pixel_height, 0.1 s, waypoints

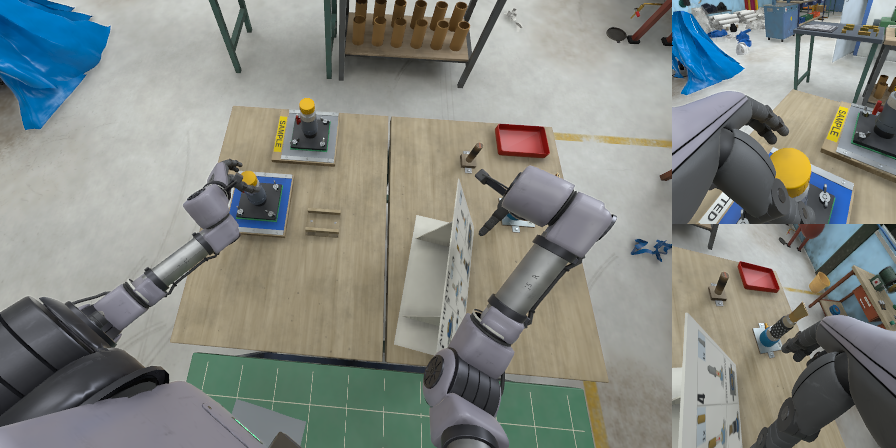R 367 607 251, -4 99 -13, 80 11 59, 96, tips 15 -12 123, 26 105 124, 5 106 125, -16 106 122, -40 102 103. L -258 740 429, 43 82 37, 65 0 -76, 80, tips 15 1 124, 25 -94 125, 5 -94 125, -11 -40 66, -27 -38 59. Base. Camera 924, 0 93 36, 100 0 0

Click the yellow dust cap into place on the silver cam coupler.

R500217317t500500500i500500500r500500500 L236171231500500501499t500500500i500500500m500500500r500500500l500500500
